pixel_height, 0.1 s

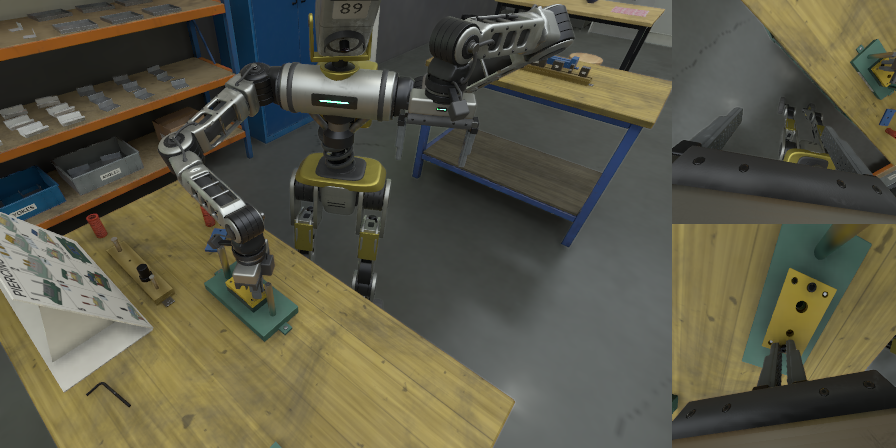R -173 703 544, 0 100 0, 11 0 99, 8. L 189 387 629, 0 100 0, -98 0 19, 110. Base. Camera 776, 1 67 74, 100 -1 0

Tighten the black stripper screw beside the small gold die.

R257290073500552500492 L429155390 B500500500
